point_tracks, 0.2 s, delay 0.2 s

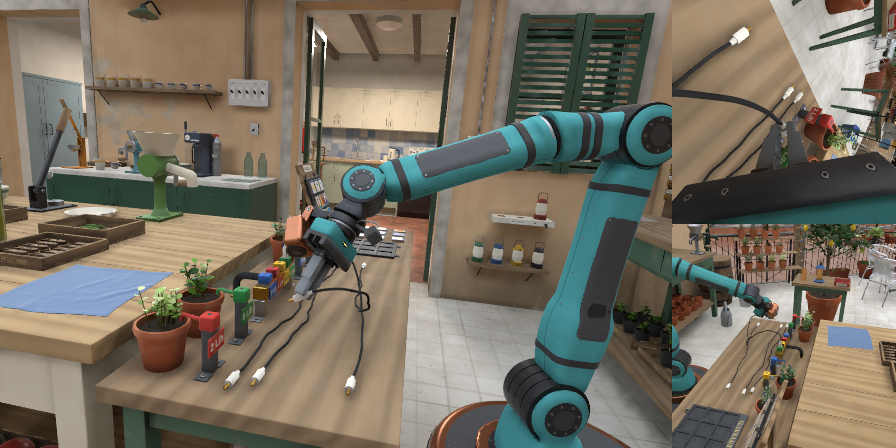R -55 118 711, -49 81 -31, -40 -53 -75, 10. Camera 382, 6 -98 -20
0: (337.0, 233.9, 0.748)
1: (308.0, 292.5, 0.722)
2: (300.3, 285.7, 0.699)

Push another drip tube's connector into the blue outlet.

0: (335.3, 221.6, 0.784)
1: (302.7, 274.0, 0.761)
2: (294.5, 267.8, 0.756)
